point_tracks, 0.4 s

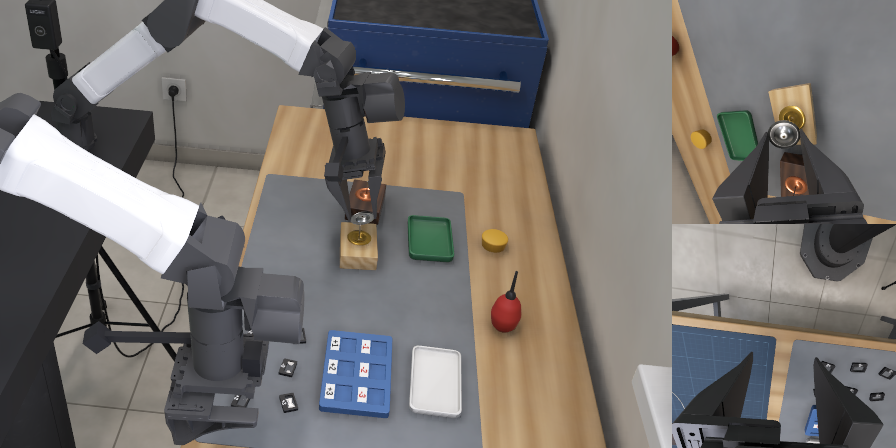R -180 224 971, -4 79 61, 5 -61 79, 75. L 41 -18 1317, 21 83 51, -97 12 21, 39. Camera 853, 6 -80 -60
0: (176.8, 339.5, 0.898)
1: (176.5, 443.1, 0.933)
2: (191.9, 380.1, 1.009)
10: (345.4, 146.5, 1.256)
11: (342.9, 214.1, 1.323)
12: (378.4, 209.7, 1.311)

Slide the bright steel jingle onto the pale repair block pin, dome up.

0: (176.8, 339.5, 0.898)
1: (176.5, 443.0, 0.933)
2: (191.8, 380.1, 1.009)
10: (345.0, 150.7, 1.256)
11: (342.5, 218.4, 1.322)
12: (377.3, 214.2, 1.310)
